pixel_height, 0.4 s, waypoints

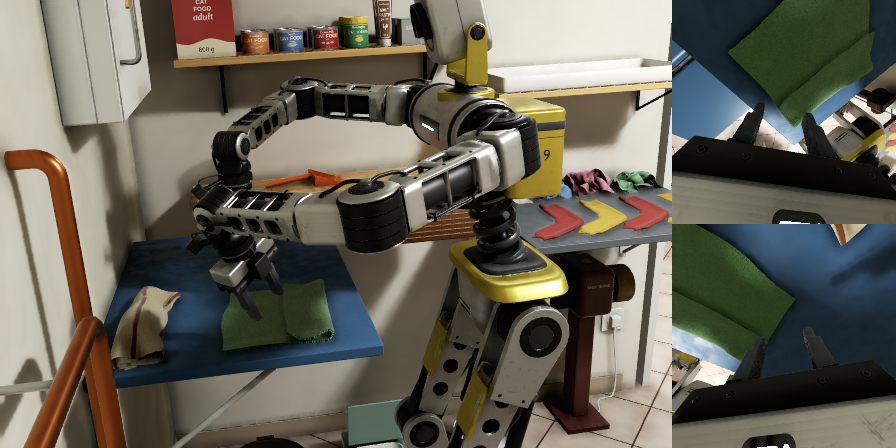R -216 477 1331, 3 100 -2, -79 4 61, 53. L -149 496 1090, 25 91 32, 56 -41 72, 53. Base. Camera 588, -2 31 95, 100 5 0

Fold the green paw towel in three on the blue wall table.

R234271057500501500500 L227320056465499527500 B500500500
